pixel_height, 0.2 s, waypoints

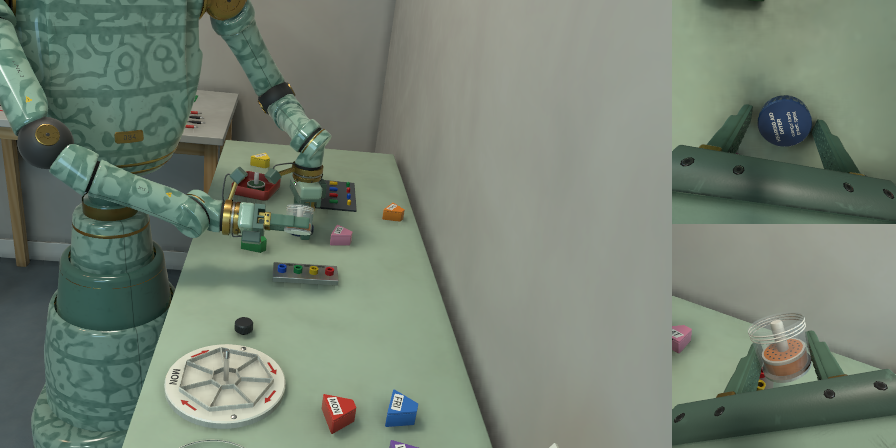R -6 568 1150, 100 2 3, 3 -57 -82, 51. L -10 675 1362, -2 100 0, -27 0 96, 74. Base. Camera 688, 5 44 90, 99 -11 0

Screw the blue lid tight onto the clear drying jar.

R301224121500500500490 L300225015500500501475 B500500500
